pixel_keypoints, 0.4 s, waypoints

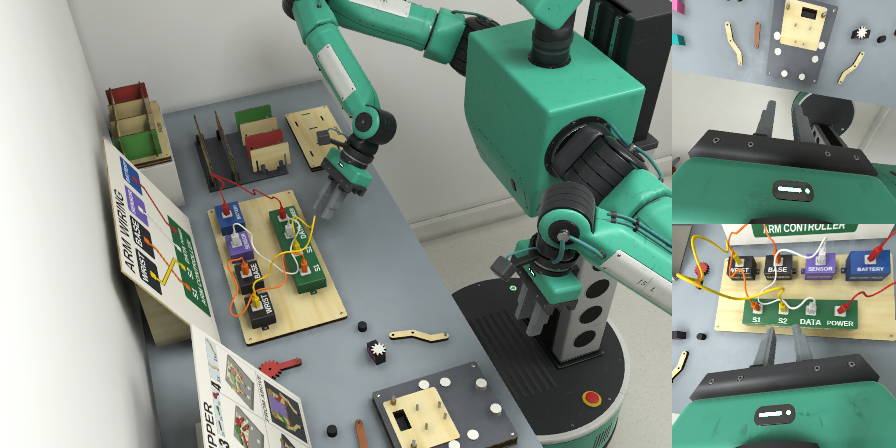R -26 -31 1560, -50 81 30, -50 -55 67, 25. L 295 146 1131, -7 76 64, -30 -63 71, 25. Base. Camera 1143, -6 -74 -67

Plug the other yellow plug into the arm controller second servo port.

R538366492519455484499424501 L711556500
